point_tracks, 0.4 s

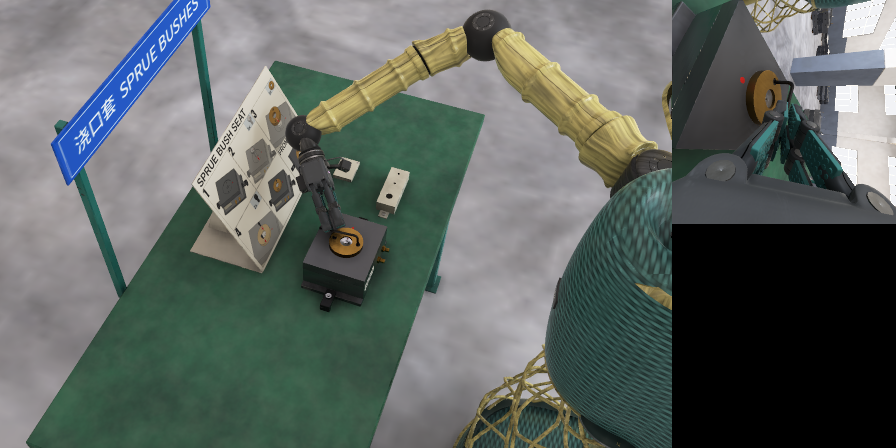R -8 -4 1725, 30 92 -24, -19 -19 -96, 4. Camera 1477, 2 -62 -78
0: (316.1, 174.2, 1.754)
1: (332.5, 222.2, 1.736)
2: (330.4, 220.2, 1.713)

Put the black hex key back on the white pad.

0: (317.6, 164.6, 1.729)
1: (332.9, 213.8, 1.717)
2: (331.7, 212.4, 1.697)
